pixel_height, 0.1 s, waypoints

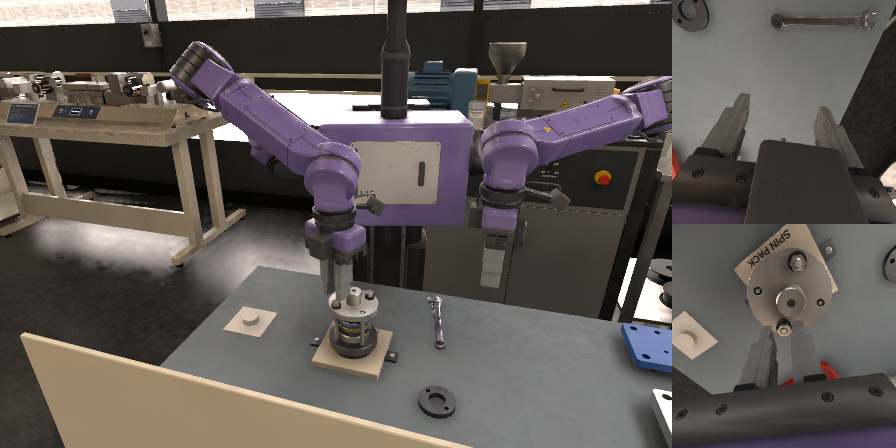R -8 409 631, 0 100 0, 74 0 -68, 19. L 261 386 651, 0 100 0, 33 0 94, 70. Base. Camera 557, -1 41 91, 100 2 0

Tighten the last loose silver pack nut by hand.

R335286150500421500500 L490267171499499500500 B500500500
